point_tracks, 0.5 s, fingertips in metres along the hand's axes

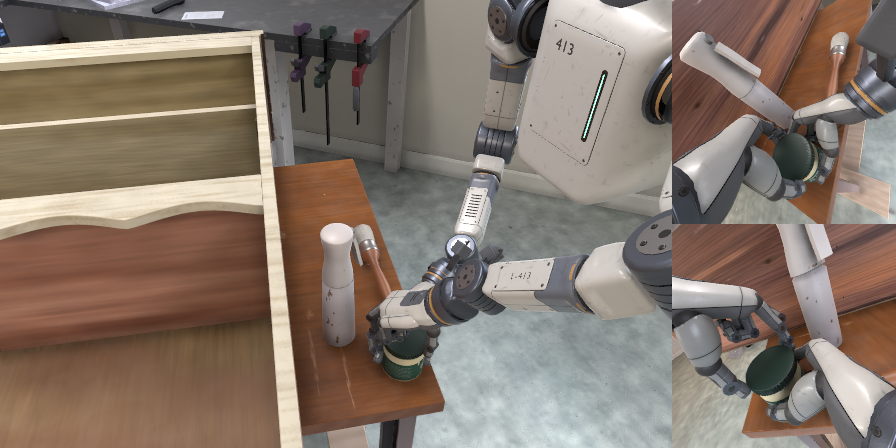R 114 226 894, -8 93 -36, -100 -6 8, 63, tips 13 9 124, 24 89 128, 7 84 126, -10 43 56, -22 42 51. L 112 192 859, -1 79 62, 84 34 -43, 68, tips 19 -6 125, 22 -91 128, 6 -86 126, -10 -43 56, -22 -42 51. Camera 772, -2 -77 -63
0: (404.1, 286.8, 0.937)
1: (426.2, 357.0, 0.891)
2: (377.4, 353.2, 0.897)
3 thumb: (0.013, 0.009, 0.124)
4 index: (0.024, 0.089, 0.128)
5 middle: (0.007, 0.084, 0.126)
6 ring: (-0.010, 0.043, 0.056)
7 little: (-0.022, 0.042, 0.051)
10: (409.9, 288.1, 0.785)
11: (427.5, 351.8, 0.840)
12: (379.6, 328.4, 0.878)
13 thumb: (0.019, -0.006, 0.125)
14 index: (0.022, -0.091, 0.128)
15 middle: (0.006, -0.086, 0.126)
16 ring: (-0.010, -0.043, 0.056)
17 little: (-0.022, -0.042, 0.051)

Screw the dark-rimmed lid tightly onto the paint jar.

0: (404.2, 286.8, 0.937)
1: (422.1, 356.6, 0.892)
2: (381.9, 353.6, 0.897)
3 thumb: (0.016, 0.054, 0.112)
4 index: (0.023, 0.078, 0.128)
5 middle: (0.006, 0.059, 0.120)
7 little: (-0.022, 0.042, 0.050)
10: (408.0, 280.1, 0.778)
11: (436.2, 339.7, 0.839)
12: (372.5, 325.9, 0.865)
13 thumb: (0.015, 0.002, 0.125)
14 index: (0.024, -0.103, 0.125)
15 middle: (0.006, -0.096, 0.126)
16 ring: (-0.010, -0.039, 0.062)
17 little: (-0.022, -0.039, 0.055)
